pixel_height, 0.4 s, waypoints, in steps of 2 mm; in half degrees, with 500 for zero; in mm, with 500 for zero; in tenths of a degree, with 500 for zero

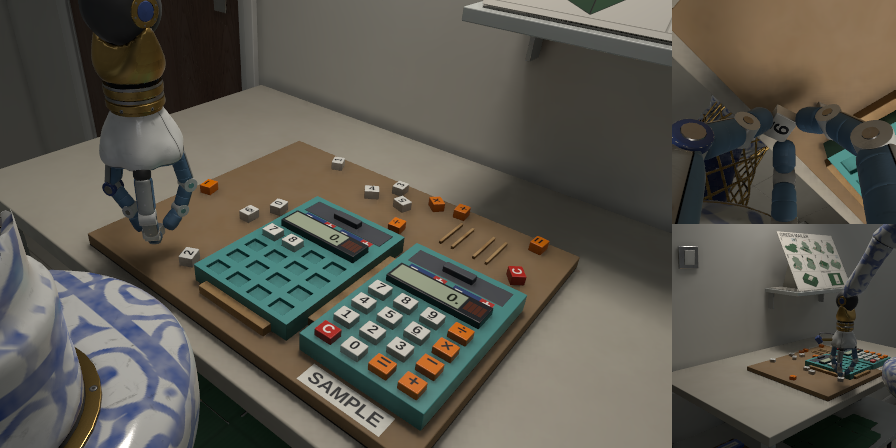R -200 381 567, 0 100 1, 95 1 -31, 20, tips 0 -18 147, 16 9 147, -15 9 147. Base. Camera 1252, 3 55 84, 100 -5 0

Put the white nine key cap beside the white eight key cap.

R228222441505436498485t500507497i492495496m509494495 B500500500
